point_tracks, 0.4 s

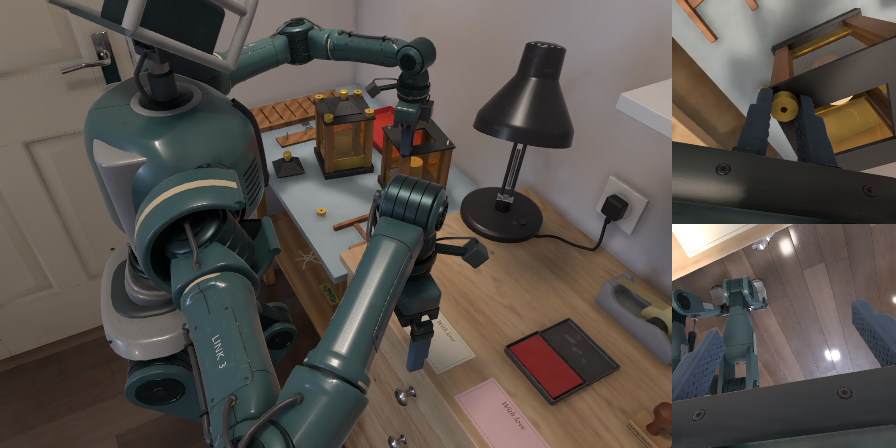R 83 138 693, 0 75 66, 30 63 -72, 110. L 159 -175 1149, 0 75 66, 34 -62 70, 21. Base. Camera 1597, 0 -75 -67
0: (404.1, 262.7, 0.613)
1: (378.8, 289.9, 0.739)
2: (415.9, 364.5, 0.646)
10: (411.2, 96.2, 1.070)
11: (408.0, 140.3, 1.164)
12: (403.6, 149.7, 1.135)
base: (0.000, 0.000, 0.000)

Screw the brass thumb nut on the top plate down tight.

0: (404.1, 262.6, 0.613)
1: (378.8, 289.8, 0.739)
2: (415.9, 364.4, 0.646)
10: (411.3, 96.2, 1.069)
11: (400.1, 139.1, 1.167)
12: (411.7, 150.9, 1.132)
